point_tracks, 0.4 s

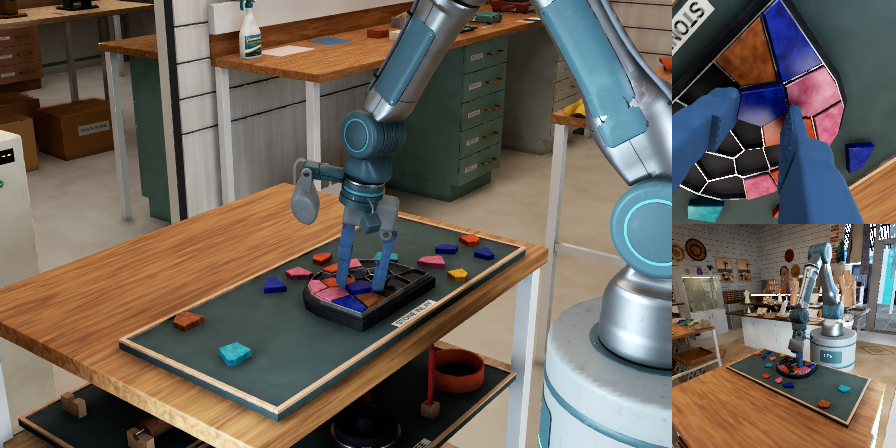R 18 89 1400, -15 91 38, -98 -18 3, 40. Base. Camera 1516, -1 -93 -35
0: (358.4, 209.9, 1.354)
1: (364.4, 281.2, 1.399)
2: (328.2, 274.6, 1.400)
base: (0.000, 0.000, 0.000)

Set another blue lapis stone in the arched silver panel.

0: (358.5, 210.1, 1.354)
1: (369.0, 282.2, 1.399)
2: (323.7, 274.0, 1.401)
